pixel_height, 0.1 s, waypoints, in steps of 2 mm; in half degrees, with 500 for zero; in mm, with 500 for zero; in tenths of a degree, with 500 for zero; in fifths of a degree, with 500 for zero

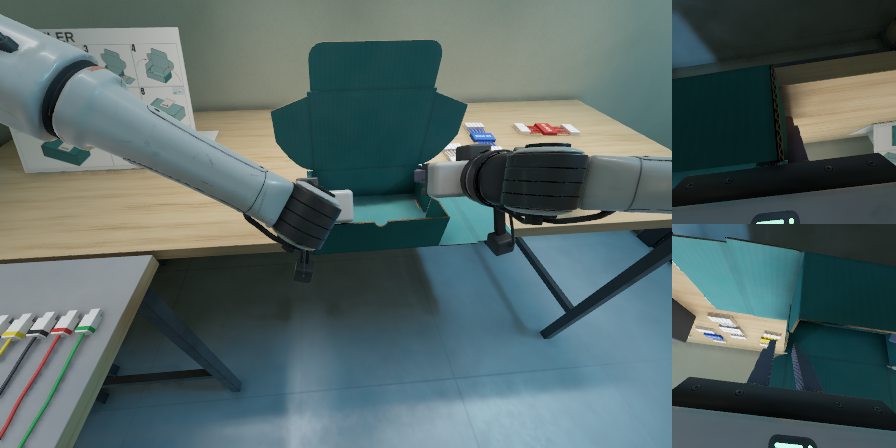R 182 302 425, -8 56 82, -100 -1 -9, 30. L -50 358 408, -7 62 78, -100 0 -9, 9. Base. Head 1 46. Camera 1160, 0 72 70, 100 0 0

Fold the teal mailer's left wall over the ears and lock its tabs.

R439167440495500510526 L311204399500500500491 B500500500 E501500
